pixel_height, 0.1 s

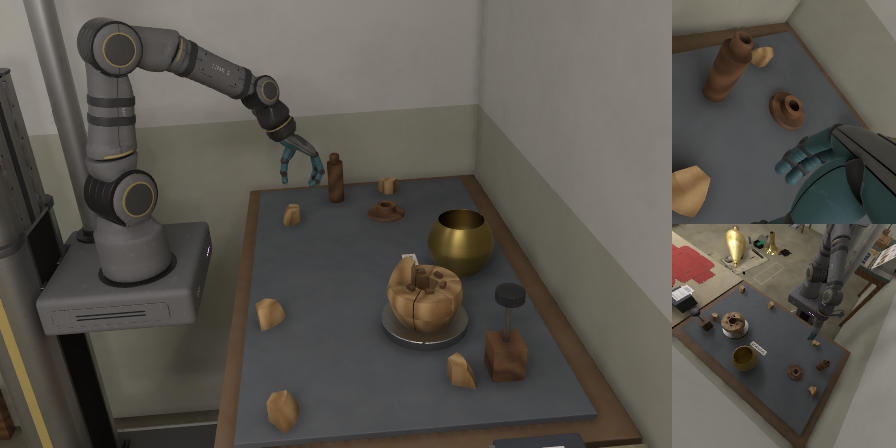R -112 559 1299, -20 98 -3, 96 21 18, 46, tips 13 10 105, 18 68 106, 3 69 106. Base. Camera 694, -2 46 89, 100 5 0

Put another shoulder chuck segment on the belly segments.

R291189095501493500499t500500500i500500500m500500500 B500500500
